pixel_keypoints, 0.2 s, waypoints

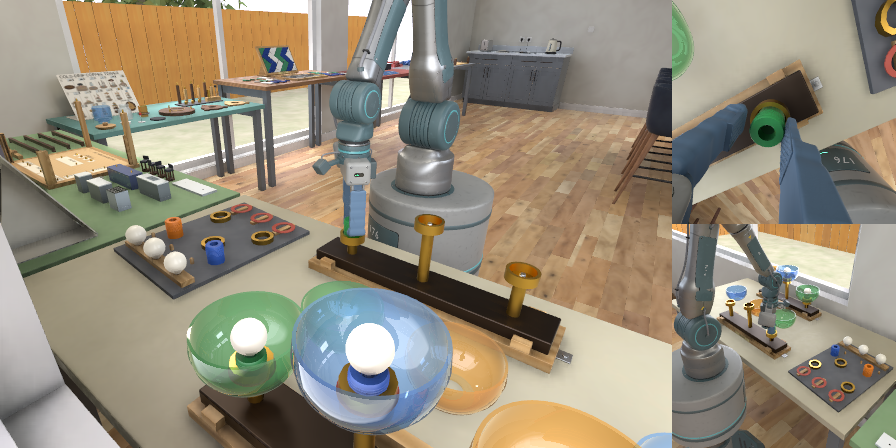R 33 -7 859, -1 90 44, -14 -44 89, 46. Base. Camera 484, 1 -90 -44

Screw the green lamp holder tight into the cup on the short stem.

R516414501516501510513487490 B500500500
